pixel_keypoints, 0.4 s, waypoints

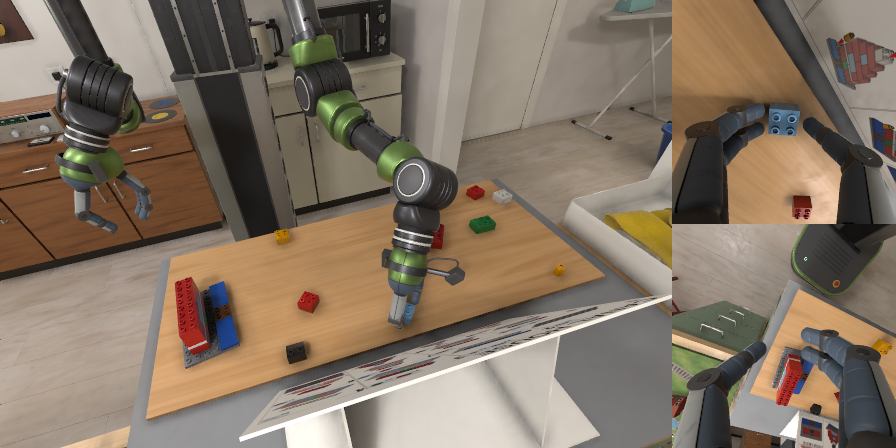R -404 -12 635, 9 76 64, 70 -51 50, 38, tips 0 -28 145, 12 27 147, -12 27 147. L 125 153 601, 9 76 65, -44 61 -66, 41, tips 0 30 145, 12 -29 147, -12 -29 147. Camera 547, -9 -76 -64

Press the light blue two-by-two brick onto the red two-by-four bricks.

R255408500t500501500i500500500m500500500 L570559505563642510571608499t500493500i500508500m500507500
